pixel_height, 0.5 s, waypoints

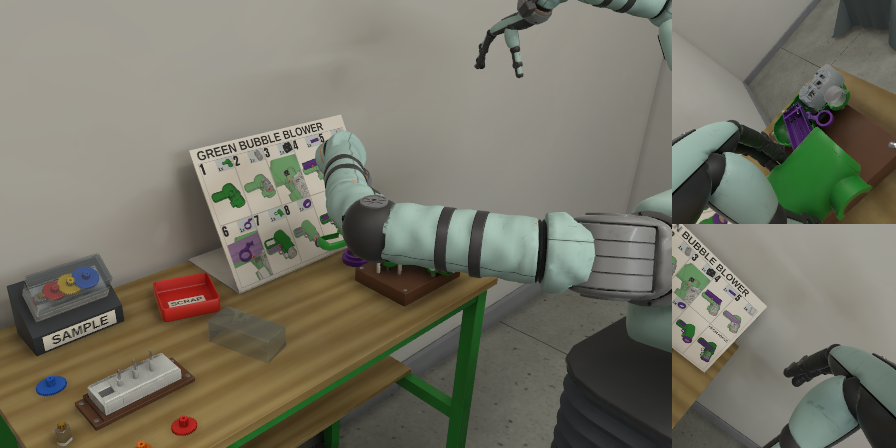R 324 244 1251, 0 100 0, -59 0 81, 81, tips 13 -10 103, 18 89 104, 3 90 105. L 84 556 1133, -6 100 -5, -71 -7 -70, 50, tips 13 -8 105, 18 -69 105, 3 -72 105. Base. Camera 674, 1 43 91, 100 -2 0

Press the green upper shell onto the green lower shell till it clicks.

R498067430500500500500t500500500 L425230116500507499485t501481498i499511499m500507499 B500500500
